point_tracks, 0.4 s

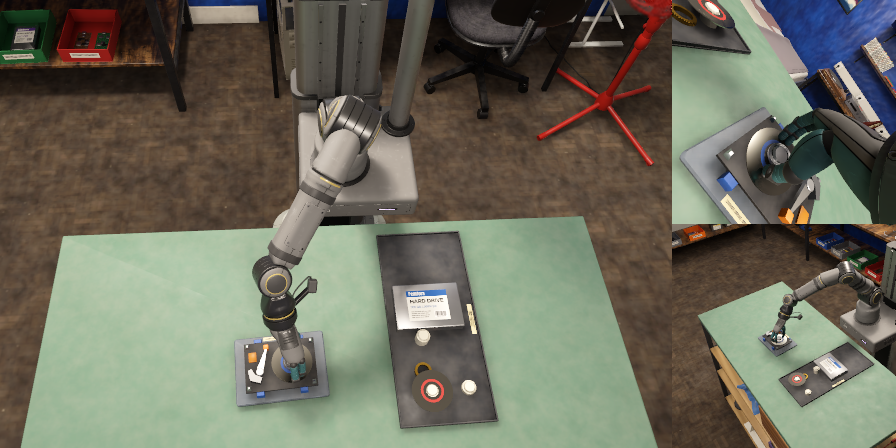R -85 277 1155, -6 51 86, 29 83 -47, 41, tips 13 14 104, 17 67 105, 4 68 105. Base. Camera 1190, 3 -50 -87
0: (292.9, 339.3, 1.052)
1: (289.3, 345.0, 1.169)
2: (297.2, 373.5, 1.140)
3: (0.013, 0.014, 0.104)
4: (0.017, 0.067, 0.105)
5: (0.004, 0.068, 0.105)
base: (0.000, 0.000, 0.000)

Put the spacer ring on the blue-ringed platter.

0: (290.9, 336.4, 1.040)
1: (288.3, 342.9, 1.158)
2: (296.8, 373.6, 1.125)
3: (0.013, 0.010, 0.104)
4: (0.017, 0.069, 0.105)
5: (0.004, 0.069, 0.105)
